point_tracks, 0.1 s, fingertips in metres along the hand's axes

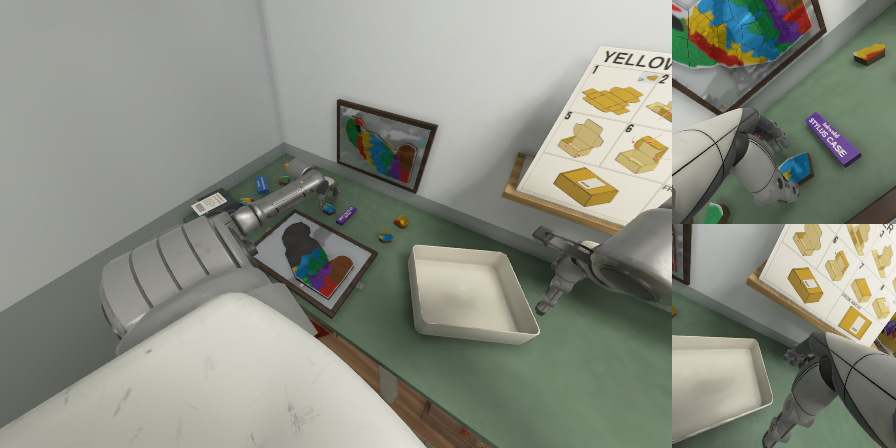R 405 115 457, 0 68 73, 77 -47 44, 104, tips 9 -10 133, 25 112 135, 7 113 135, -11 113 131. L -30 -86 997, 0 68 73, -64 56 -52, 53, tips 13 -16 134, 26 -86 136, 7 -86 136, -11 -44 71. Base. Head 50 47. Camera 719, 0 -68 -73
0: (601.5, 245.0, 0.369)
1: (537.1, 304.6, 0.430)
2: (562.0, 266.1, 0.484)
3 thumb: (0.009, -0.010, 0.133)
4 index: (0.025, 0.112, 0.135)
5 middle: (0.007, 0.113, 0.135)
6 ring: (-0.011, 0.113, 0.131)
10: (327.0, 178.3, 0.910)
11: (321.7, 206.8, 0.978)
12: (333.4, 197.7, 1.017)
13 thumb: (0.013, -0.016, 0.134)
14 index: (0.026, -0.086, 0.136)
15 middle: (0.007, -0.086, 0.136)
16 ring: (-0.011, -0.044, 0.071)
base: (0.000, 0.000, 0.000)
head: (0.872, 0.821)

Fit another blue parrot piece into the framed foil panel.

0: (601.4, 244.9, 0.369)
1: (537.0, 304.4, 0.430)
2: (561.9, 266.0, 0.484)
10: (326.8, 179.2, 0.912)
11: (321.5, 207.4, 0.982)
12: (333.3, 198.2, 1.019)
